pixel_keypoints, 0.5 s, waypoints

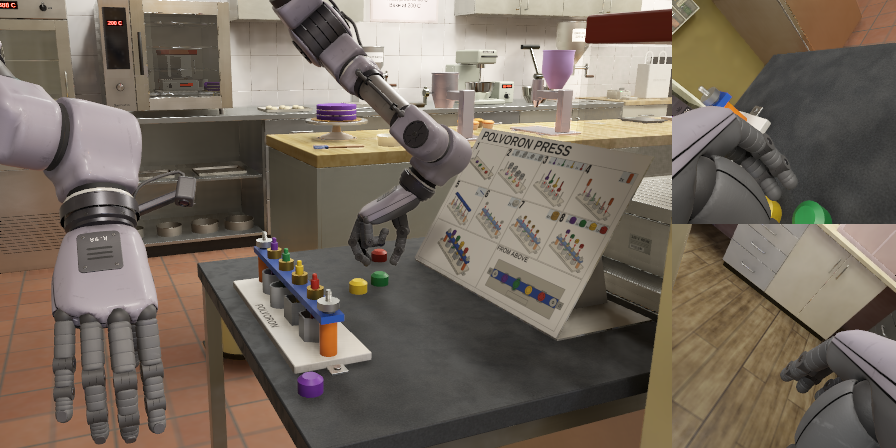R -171 139 548, 0 97 25, 36 23 -90, 96, tips 15 -12 123, 26 105 124, 5 106 125, -16 106 122, -40 102 103. L 79 59 1144, 0 97 25, 99 4 -14, 32, tips 15 -23 124, 23 -70 125, 5 -71 126, -11 -40 66, -27 -38 59. Base. Camera 397, 0 -97 -25

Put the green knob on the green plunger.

R289540500296697500307791500 L543456501559555500527553501t500502500i500498500m500498500r500500500l500500500 B500500500
